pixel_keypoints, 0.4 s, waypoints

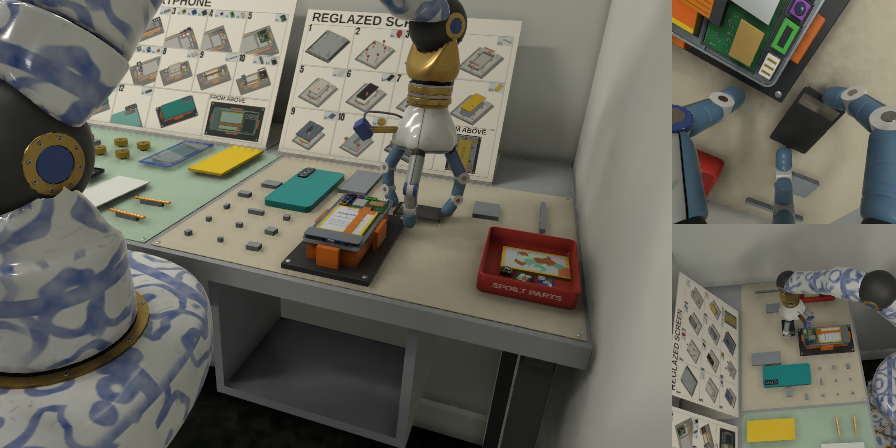R 118 -24 775, -5 93 38, 33 -34 88, 78, tips 0 -47 146, 40 24 147, -41 23 147. Base. Camera 324, 3 -91 -42

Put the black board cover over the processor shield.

R588354501572489508584462494t500507500i495496500m506496500 B500500500
